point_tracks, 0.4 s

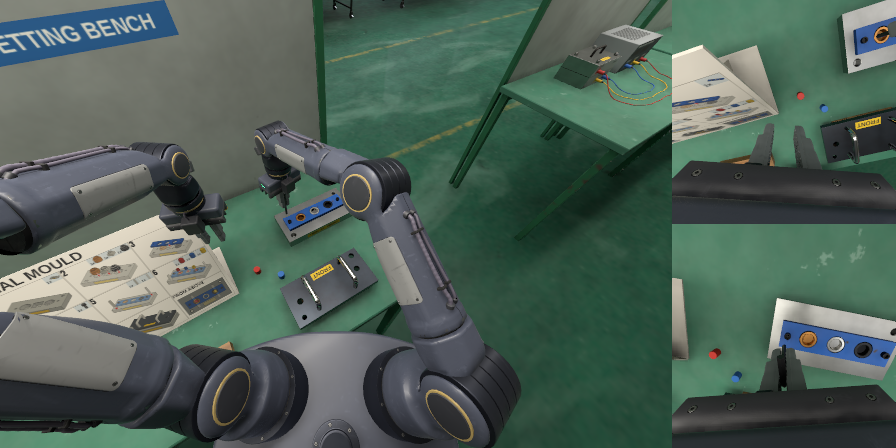R -160 -67 766, -6 60 80, 67 -57 48, 5. L -290 30 591, 0 58 82, 98 -16 11, 24. Base. Head 0 54. Camera 731, 0 -58 -81
0: (278.2, 171.4, 0.671)
1: (279.8, 203.5, 0.760)
2: (286.2, 199.1, 0.772)
10: (188.5, 203.5, 0.492)
11: (222.5, 234.2, 0.593)
12: (203.1, 237.4, 0.588)
base: (0.000, 0.000, 0.000)
head: (-0.002, 0.950)

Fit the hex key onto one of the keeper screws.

0: (276.3, 174.7, 0.676)
1: (281.0, 205.1, 0.769)
2: (285.6, 201.3, 0.778)
10: (189.1, 203.3, 0.492)
11: (222.9, 234.2, 0.593)
12: (203.5, 237.4, 0.587)
head: (-0.004, 0.947)
